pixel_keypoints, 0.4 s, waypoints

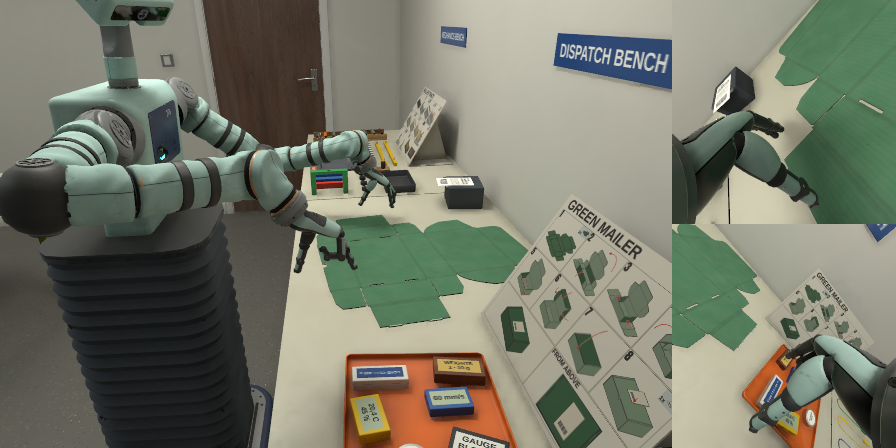R -16 74 796, 5 91 41, 100 -6 1, 60, tips 13 -11 103, 13 88 104, 5 36 63. L 125 -63 1409, -12 92 38, -98 -5 -20, 81, tips 13 10 103, 18 -89 104, 3 -90 105. Base. Camera 585, -5 -91 -41

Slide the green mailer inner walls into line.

R555451453546557461596539446t500500500i501501500m500500500 L545412500 B500500500
